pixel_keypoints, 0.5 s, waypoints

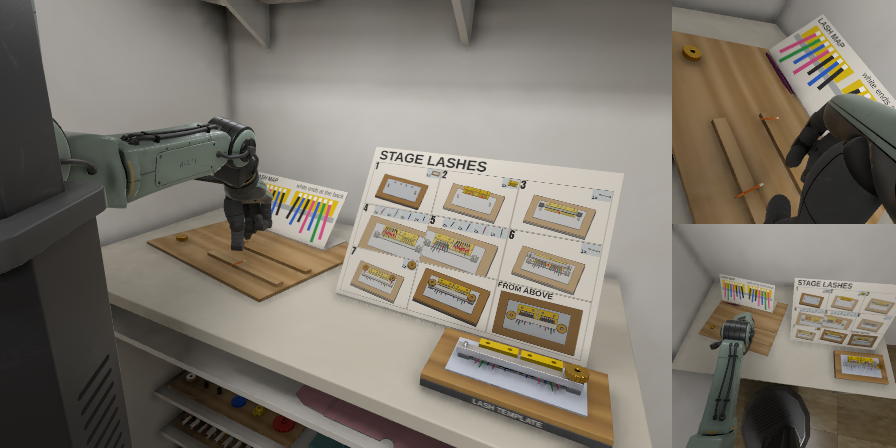R -188 43 875, -2 94 33, 7 -33 94, 20, tips 22 29 129, 23 84 130, 8 52 90, -13 48 80. Base. Camera 384, 3 -95 -32

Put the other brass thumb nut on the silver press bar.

R350424637353502633357492633t500500500i499500499m499500499r500500500 B500500500
